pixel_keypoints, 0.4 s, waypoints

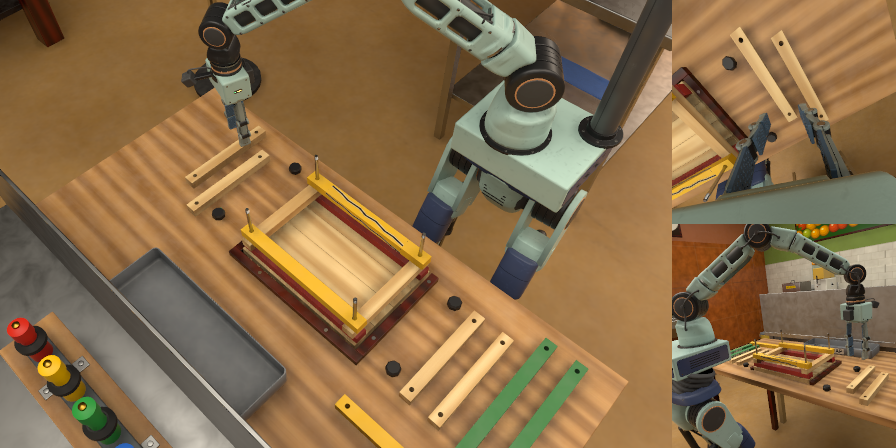R -225 -219 1399, 0 58 81, -49 -71 51, 52. Base. Camera 1154, -1 -58 -81

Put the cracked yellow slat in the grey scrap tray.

R431300439436381441437345446 B500500500
